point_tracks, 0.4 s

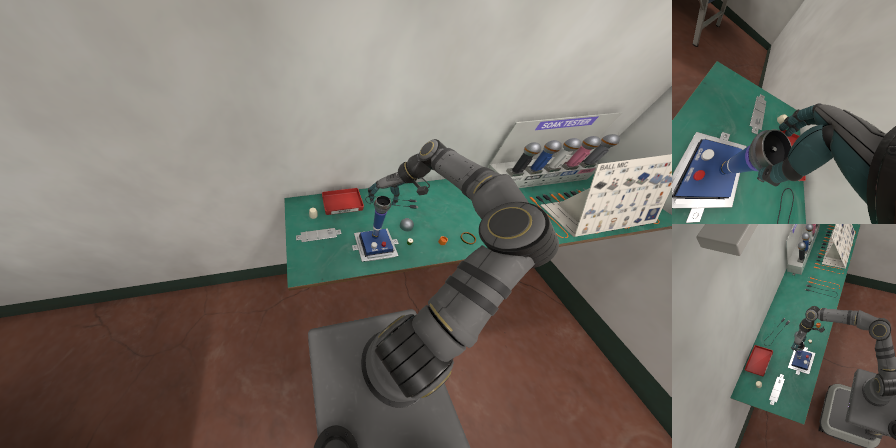R 159 -79 756, 0 63 78, -96 -21 17, 59, tips 13 3 105, 20 74 105, 6 75 106. Base. Camera 1558, 0 -63 -78
0: (388.6, 170.8, 0.663)
1: (393.8, 201.7, 0.750)
2: (370.5, 197.3, 0.763)
3: (0.013, 0.003, 0.105)
4: (0.020, 0.074, 0.105)
5: (0.006, 0.075, 0.106)
base: (0.000, 0.000, 0.000)

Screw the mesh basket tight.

0: (388.7, 171.2, 0.664)
1: (392.9, 197.9, 0.763)
2: (371.1, 202.1, 0.750)
3: (0.013, 0.004, 0.105)
4: (0.020, 0.075, 0.105)
5: (0.006, 0.076, 0.106)
